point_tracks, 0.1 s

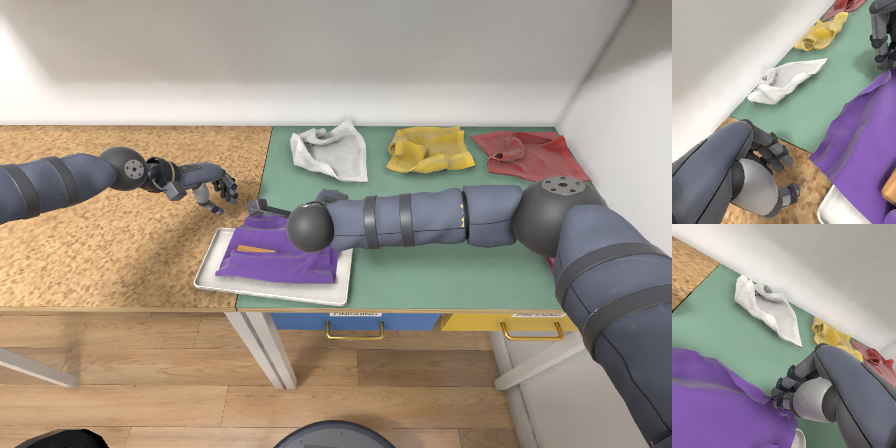R -22 0 698, -2 45 89, 31 -85 43, 0, tips 14 43 125, 22 54 127, 4 52 126, -13 47 122, -27 49 109. L -250 -45 730, 18 59 78, -56 72 -41, 20, tips 15 -29 124, 21 -64 125, 4 -64 125, -13 -64 122, -27 -67 109. Base. Head 5 52. Camera 1401, 0 -62 -79
0: (324.1, 193.4, 0.591)
1: (323.2, 226.9, 0.694)
2: (326.2, 219.0, 0.702)
3: (0.014, 0.043, 0.125)
4: (0.022, 0.054, 0.127)
5: (0.004, 0.052, 0.126)
6: (-0.013, 0.047, 0.122)
7: (-0.027, 0.049, 0.109)
10: (196.6, 163.6, 0.636)
11: (217.7, 209.1, 0.722)
12: (230.2, 196.8, 0.739)
13: (0.015, -0.029, 0.124)
14: (0.021, -0.064, 0.125)
15: (0.004, -0.064, 0.125)
16: (-0.013, -0.064, 0.122)
17: (-0.027, -0.067, 0.109)
base: (0.000, 0.000, 0.000)
head: (0.086, 0.906)

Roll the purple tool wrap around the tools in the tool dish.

0: (330.6, 188.0, 0.596)
1: (325.9, 223.9, 0.696)
2: (328.2, 216.1, 0.706)
3: (0.017, 0.069, 0.115)
4: (0.020, 0.037, 0.120)
5: (0.005, 0.045, 0.123)
10: (196.6, 163.7, 0.636)
11: (217.6, 209.2, 0.722)
12: (230.2, 196.9, 0.739)
15: (0.003, -0.063, 0.125)
17: (-0.027, -0.066, 0.109)
